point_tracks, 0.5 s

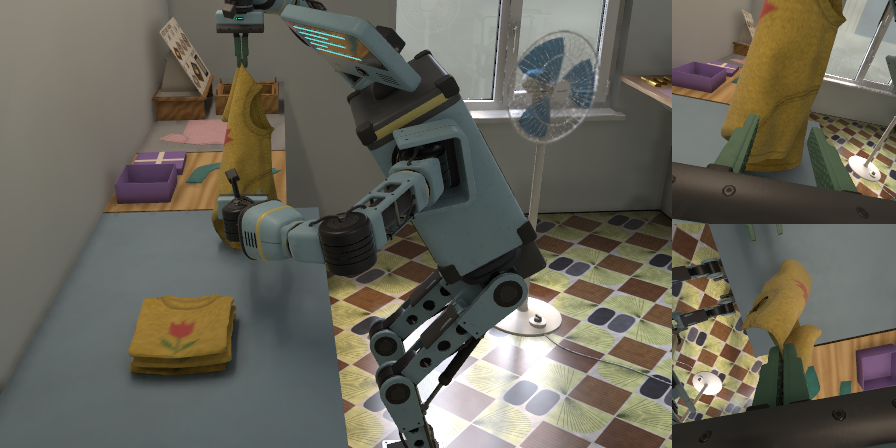R -228 -393 1816, 0 91 40, -100 3 -6, 2. L -214 -69 1780, -5 -31 95, 100 -1 5, 51. Base. Camera 853, 0 -92 -40
0: (238.8, 10.3, 1.767)
1: (245.9, 61.2, 1.816)
2: (236.6, 61.3, 1.815)
10: (241.7, 208.6, 1.666)
11: (260.2, 193.7, 1.782)
12: (230.4, 193.9, 1.778)
base: (0.000, 0.000, 0.000)

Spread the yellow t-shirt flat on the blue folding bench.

0: (238.8, 10.4, 1.767)
1: (246.0, 61.2, 1.816)
2: (236.5, 61.3, 1.815)
